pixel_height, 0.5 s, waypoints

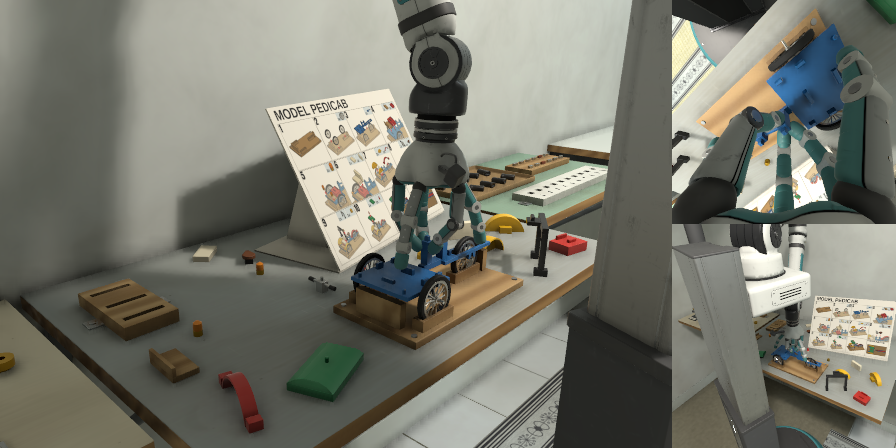R 131 292 791, -3 100 -5, -68 1 74, 8, tips 0 -12 146, 89 -29 145, 7 10 146, -7 10 146, -89 -29 145. Base. Camera 388, 0 31 95, 100 0 0

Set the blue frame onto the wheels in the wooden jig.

R426246091500500500499t500525482i500500500m489481486r509480486l500500500 B500500500
